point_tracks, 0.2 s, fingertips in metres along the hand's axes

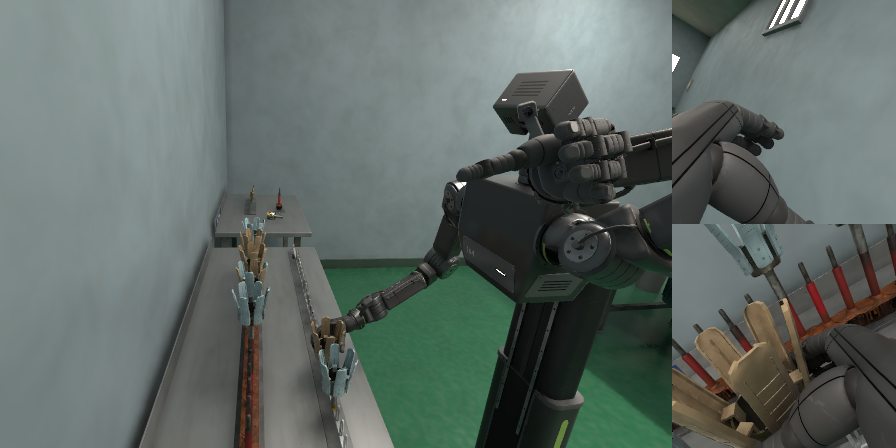R -26 345 1007, -31 59 -75, -95 -14 28, 71, tips 13 -7 104, 17 77 105, 3 77 105, -11 77 102, -23 68 92. L 133 -49 268, -93 19 -31, -30 10 95, 81, tips 13 10 103, 18 -89 104, 3 -90 105, -11 -90 102, -24 -88 86. Base. Camera 757, 7 -95 -31
0: (338.4, 311.6, 1.096)
1: (341.1, 348.2, 0.994)
2: (310.9, 340.7, 1.020)
3 thumb: (0.013, -0.007, 0.104)
4 index: (0.017, 0.077, 0.105)
5 middle: (0.003, 0.077, 0.105)
6 ring: (-0.011, 0.077, 0.102)
7 little: (-0.023, 0.068, 0.092)
10: (617.8, 140.5, 0.306)
11: (466.8, 173.7, 0.316)
12: (572.1, 136.6, 0.221)
13 thumb: (0.013, 0.010, 0.103)
14 index: (0.018, -0.089, 0.104)
15 middle: (0.003, -0.090, 0.105)
16 ring: (-0.011, -0.090, 0.102)
17 little: (-0.024, -0.088, 0.086)
base: (0.000, 0.000, 0.000)

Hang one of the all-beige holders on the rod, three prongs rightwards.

0: (338.5, 311.4, 1.097)
1: (341.4, 348.0, 0.994)
2: (310.7, 340.5, 1.021)
3 thumb: (0.012, -0.008, 0.103)
4 index: (0.017, 0.078, 0.105)
5 middle: (0.003, 0.079, 0.105)
6 ring: (-0.011, 0.079, 0.102)
7 little: (-0.023, 0.071, 0.092)
10: (617.7, 140.7, 0.306)
11: (466.6, 173.7, 0.316)
12: (572.0, 136.6, 0.221)
